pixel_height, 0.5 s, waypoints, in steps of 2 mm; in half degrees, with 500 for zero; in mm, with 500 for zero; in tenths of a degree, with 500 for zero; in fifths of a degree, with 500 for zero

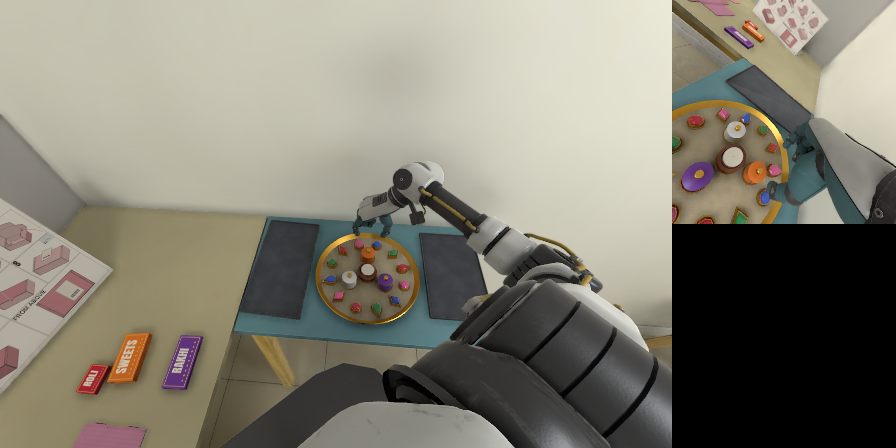R 93 639 499, 0 100 0, -100 0 8, 36, tips 15 11 124, 15 81 125, 6 44 74, -10 41 66, -21 39 60. Base. Head -36 50. Camera 1547, 0 77 64, 100 0 0

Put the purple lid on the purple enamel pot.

done
